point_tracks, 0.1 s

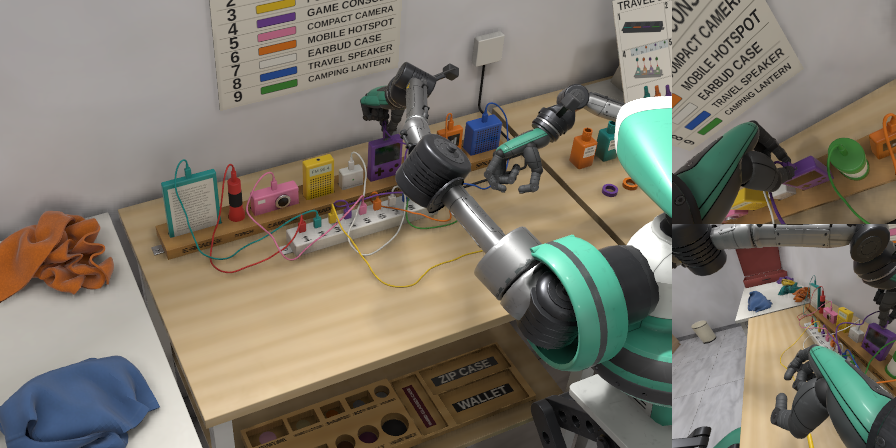R 336 -55 1776, -8 100 -5, -99 -7 8, 11, tips 17 29 107, 17 65 108, 6 44 74, -10 40 66, -21 39 60. L 107 -201 1968, -1 71 70, 51 61 -61, 0, tips 15 -38 125, 16 -55 126, 6 -45 63, -10 -43 56, -22 -41 51. Base. Camera 1324, 1 -74 -67
0: (515.2, 131.8, 1.781)
1: (519.0, 194.7, 1.774)
2: (502.9, 193.6, 1.777)
3: (0.017, 0.029, 0.107)
4: (0.017, 0.065, 0.108)
5: (0.006, 0.044, 0.074)
6: (-0.010, 0.040, 0.066)
7: (-0.021, 0.039, 0.060)
10: (388.6, 81.5, 1.884)
11: (388.2, 130.5, 1.962)
12: (383.0, 125.3, 1.974)
13: (0.015, -0.038, 0.125)
14: (0.016, -0.055, 0.126)
15: (0.006, -0.045, 0.063)
16: (-0.010, -0.043, 0.056)
17: (-0.022, -0.041, 0.051)
base: (0.000, 0.000, 0.000)

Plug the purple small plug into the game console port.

0: (514.8, 131.7, 1.782)
1: (518.6, 194.5, 1.775)
2: (502.6, 193.4, 1.778)
3: (0.017, 0.028, 0.107)
7: (-0.022, 0.039, 0.059)
10: (388.4, 83.3, 1.887)
11: (388.0, 132.3, 1.965)
12: (382.9, 127.2, 1.977)
13: (0.017, -0.054, 0.119)
14: (0.019, -0.038, 0.119)
16: (-0.010, -0.042, 0.056)
17: (-0.021, -0.041, 0.052)
